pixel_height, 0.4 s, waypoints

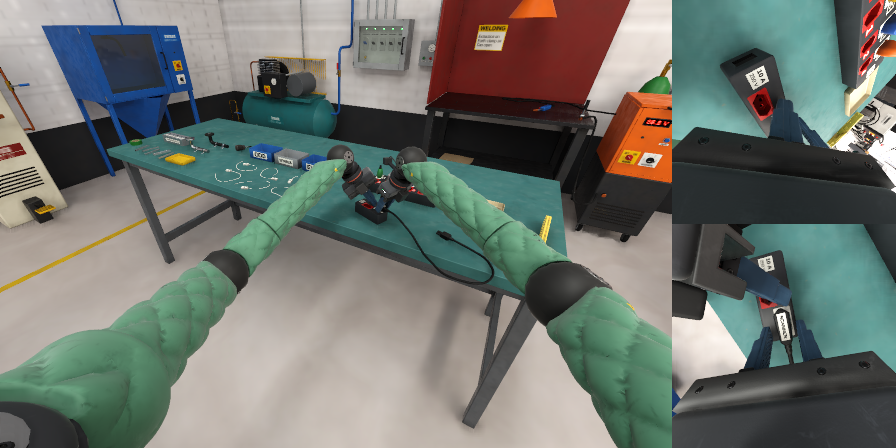R 162 512 875, -26 90 33, 78 0 62, 34. L 134 518 916, 58 81 9, 80 -59 12, 0. Camera 573, 0 56 83, 100 0 0

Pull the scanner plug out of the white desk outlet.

R382206058500500500500 L373206035499500501500
